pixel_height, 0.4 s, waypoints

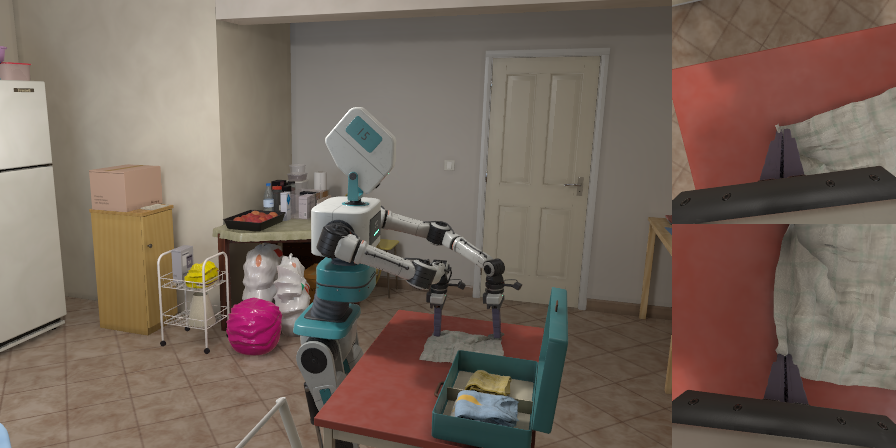R 393 882 2162, 0 100 0, -29 0 -96, 2. L 611 868 2113, 9 99 -4, -39 0 -92, 2. Base. Camera 895, 0 21 98, 100 0 0

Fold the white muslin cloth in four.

R434327035500495500498 L496328049498487499498 B500500500
